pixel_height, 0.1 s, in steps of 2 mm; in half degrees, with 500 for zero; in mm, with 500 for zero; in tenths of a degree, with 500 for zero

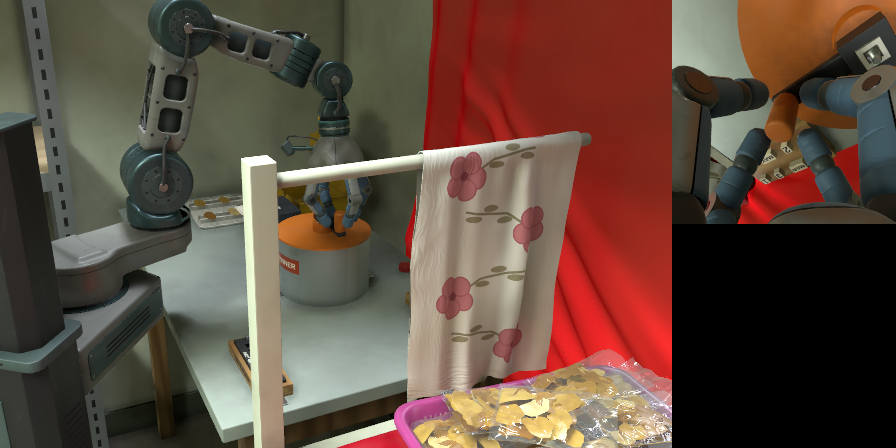R 10 486 1247, 7 99 -12, 87 0 50, 39, tips 0 -29 157, 30 0 157, 0 29 157, -29 0 158. Base. Camera 1421, 0 37 93, 100 -1 0

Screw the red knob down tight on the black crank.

R339209473502500500500t500500500i500500500m500501500r499500500 B500500500
